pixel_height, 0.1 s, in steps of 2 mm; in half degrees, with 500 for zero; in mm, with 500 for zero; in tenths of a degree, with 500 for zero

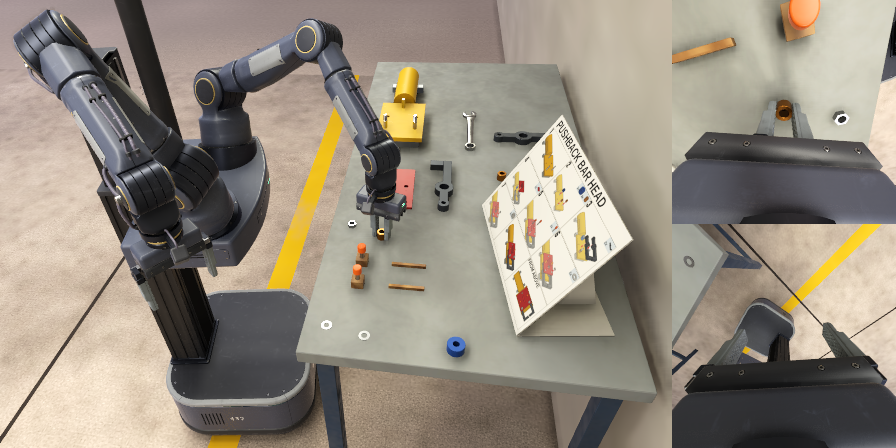R -326 693 654, 0 100 0, -77 0 -63, 110. L 56 875 974, 0 100 0, -88 0 48, 21. Base. Camera 1712, -4 65 76, 100 7 0

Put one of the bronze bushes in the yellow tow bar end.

R182284509 L381229424500500500479
